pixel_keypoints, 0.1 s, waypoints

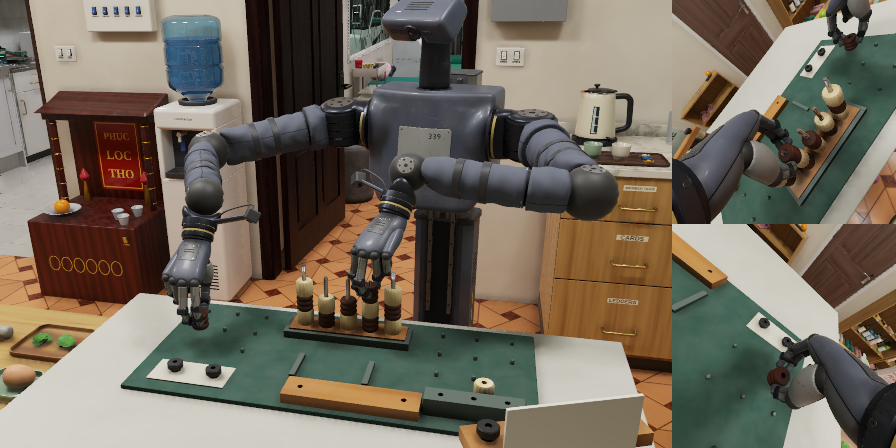R -254 167 1194, 2 94 34, -21 34 -92, 25, tips 15 26 125, 24 66 125, 6 66 125, -10 43 56, -22 42 51. L 61 114 1173, 2 94 34, 61 -28 74, 25, tips 15 -25 124, 24 -65 126, 6 -64 125, -10 -43 56, -22 -42 51. Base. Camera 630, -2 -94 -35

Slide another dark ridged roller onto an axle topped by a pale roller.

R383513487391598483386609493t501514497i499494498m501493498r500500500l500500500 L532503501540588503524602500t500502500i500499500m500498500r500500500l500500500 B500500500
